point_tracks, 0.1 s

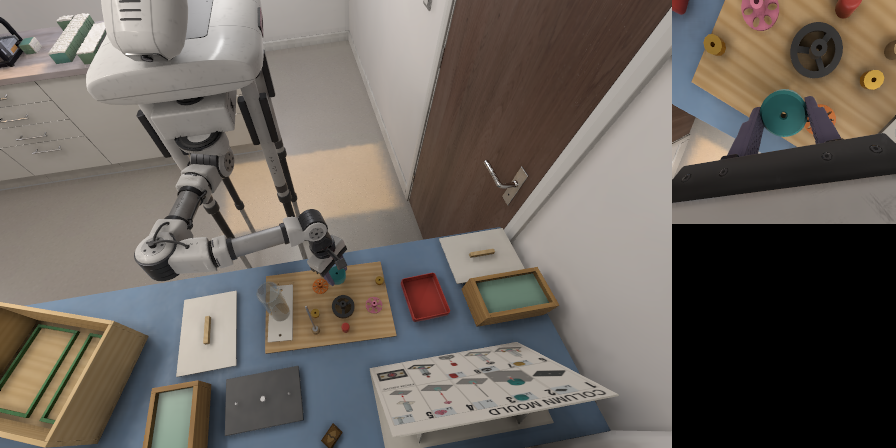R 3 152 934, 28 67 69, -62 67 -40, 51. Base. Camera 932, -5 -55 -83
0: (323.9, 249.1, 0.851)
1: (343.1, 264.7, 0.948)
2: (328.7, 281.9, 0.920)
base: (0.000, 0.000, 0.000)

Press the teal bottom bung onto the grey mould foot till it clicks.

0: (311.1, 246.6, 0.806)
1: (331.7, 265.2, 0.899)
2: (317.5, 280.2, 0.876)
